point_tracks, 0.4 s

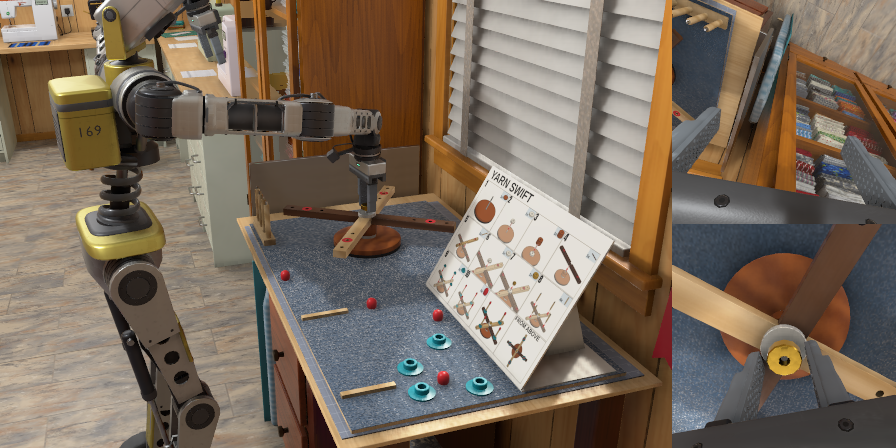R 78 -49 1824, 2 92 39, -40 -35 85, 38. L -326 -452 1981, 26 84 47, -43 -34 84, 110. Base. Camera 778, -2 -92 -39
0: (366.1, 156.7, 1.777)
1: (371.6, 206.9, 1.799)
2: (361.4, 199.4, 1.848)
10: (198.3, 11.1, 1.924)
11: (206.9, 51.3, 2.035)
12: (220.9, 58.5, 1.927)
base: (0.000, 0.000, 0.000)

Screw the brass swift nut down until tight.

0: (365.9, 156.8, 1.777)
1: (375.0, 206.0, 1.805)
2: (357.7, 200.4, 1.843)
